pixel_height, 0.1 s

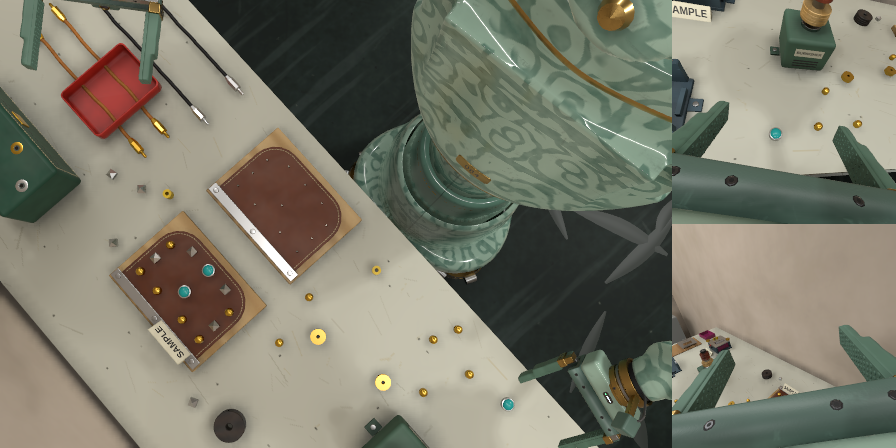R -272 651 242, -10 7 -99, -99 -14 9, 110. L 327 1002 -191, -69 61 -38, -50 -2 87, 110. Base. Camera 1125, -1 99 10, 100 1 0

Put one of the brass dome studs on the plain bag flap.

R088064474500500500500 L554408115499497496500 B500500500
